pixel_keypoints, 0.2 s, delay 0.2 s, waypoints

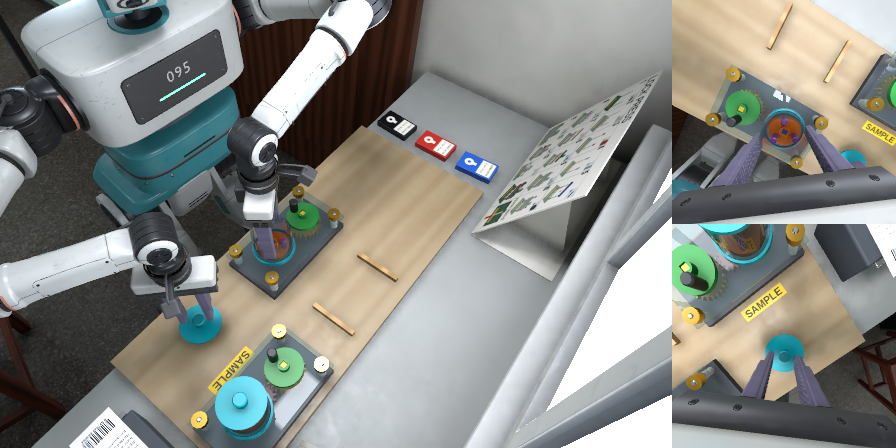R -263 169 908, -1 57 82, -99 10 -8, 37. L -128 20 959, 0 57 82, -1 82 -57, 78. Base. Camera 909, 0 -57 -82

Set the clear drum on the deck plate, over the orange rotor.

R347600526378637525348646521 L427460503433544505437487501 B500500500
